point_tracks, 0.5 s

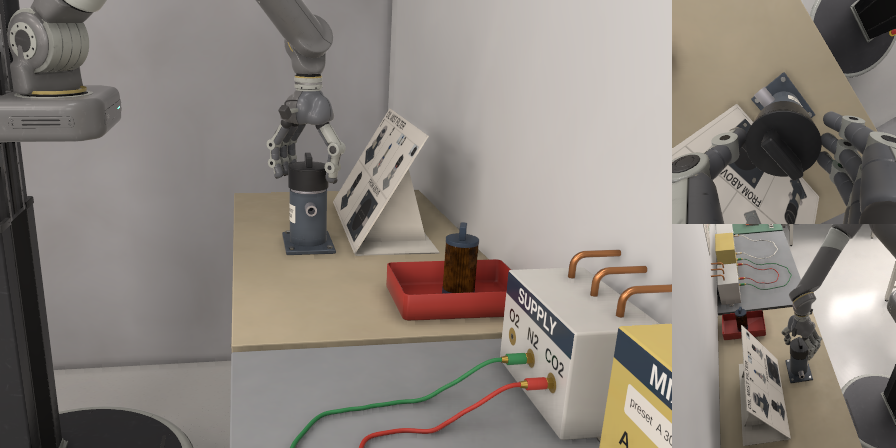R -61 -121 1489, -1 95 30, -84 -17 51, 98, tips 0 -62 176, 30 59 178, 0 60 178, -30 59 178. Base. Camera 508, 2 -95 -30
0: (307.4, 114.2, 1.453)
1: (329.5, 172.1, 1.458)
2: (285.9, 165.1, 1.519)
3: (0.000, -0.062, 0.176)
4: (0.030, 0.059, 0.178)
5: (0.000, 0.060, 0.178)
6: (-0.030, 0.059, 0.178)
base: (0.000, 0.000, 0.000)

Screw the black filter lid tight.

0: (307.5, 114.3, 1.453)
1: (331.4, 168.7, 1.491)
2: (283.2, 168.4, 1.487)
3: (0.000, -0.057, 0.176)
4: (0.030, 0.053, 0.178)
5: (0.000, 0.052, 0.178)
6: (-0.030, 0.052, 0.178)
